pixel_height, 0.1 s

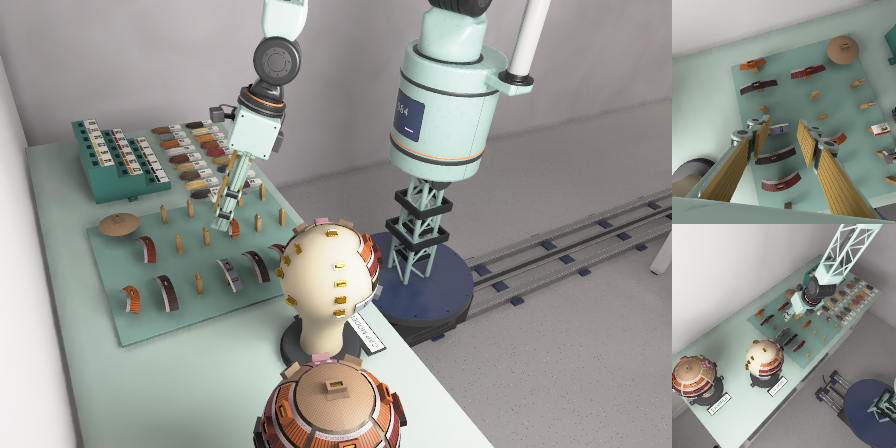R -187 630 881, -32 94 -14, -13 11 99, 52. Camera 788, 5 59 81, 100 -8 0

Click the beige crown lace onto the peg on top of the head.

R198208156498493494500
